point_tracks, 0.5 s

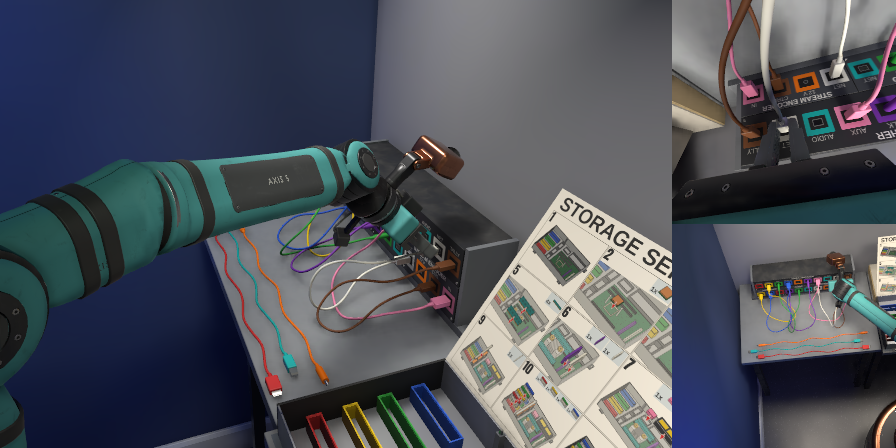R 155 41 983, 63 52 57, -36 -45 82, 14. Camera 641, 2 -88 -48
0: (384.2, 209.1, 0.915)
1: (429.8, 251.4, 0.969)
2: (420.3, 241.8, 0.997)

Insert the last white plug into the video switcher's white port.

0: (387.0, 209.7, 0.917)
1: (430.6, 249.3, 0.978)
2: (424.9, 243.6, 0.994)
